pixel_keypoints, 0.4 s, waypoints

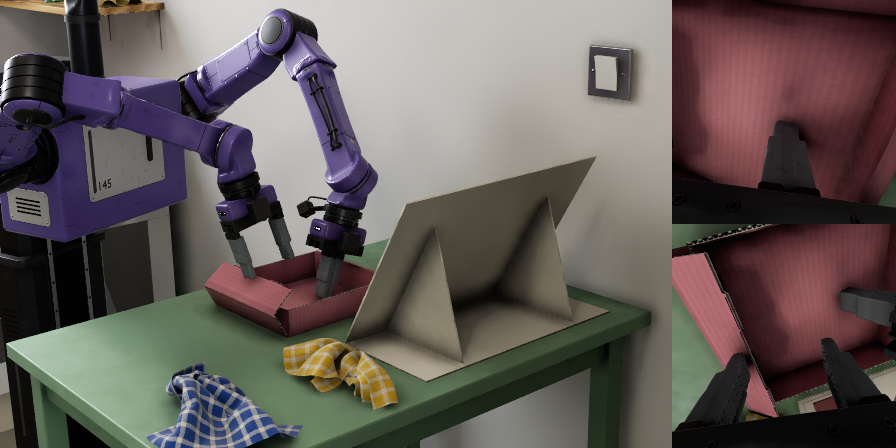R -116 63 1867, 31 92 23, 78 -39 50, 70. L -21 119 1957, -23 97 6, 75 14 64, 0. Base. Camera 685, -3 -96 -28

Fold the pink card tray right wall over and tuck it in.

R412465498417577502455544501 L501512500490611501481609501 B500500500
